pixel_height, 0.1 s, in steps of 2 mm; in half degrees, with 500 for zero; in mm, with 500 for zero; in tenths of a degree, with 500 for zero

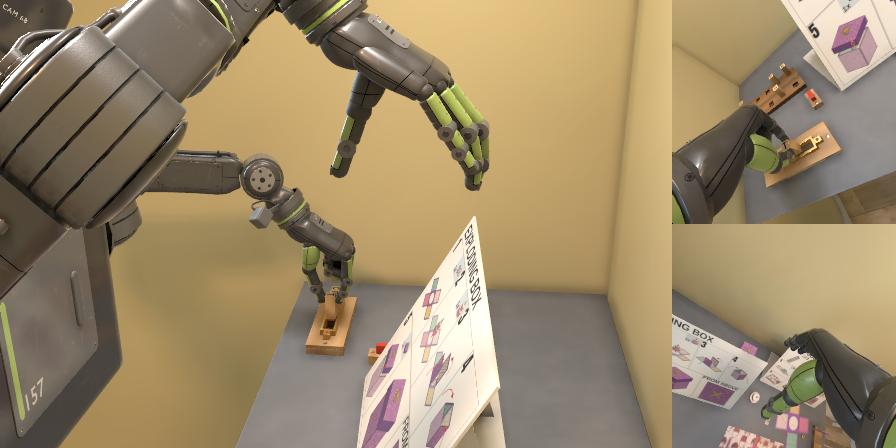R 56 245 731, 0 100 0, 98 0 -18, 96, tips 15 -12 123, 21 106 124, 4 106 125, -13 107 122, -28 104 102. L -24 633 1254, 0 100 2, -99 0 13, 3, tips 15 -35 124, 16 -61 125, 7 -45 62, -10 -43 56, -22 -42 51. Base. Camera 1504, -1 38 93, 100 2 0

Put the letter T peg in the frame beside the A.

R405166630500500500500 L329296433500499500497t501489497i502511497m500500500r500500500l501501500 B500500500
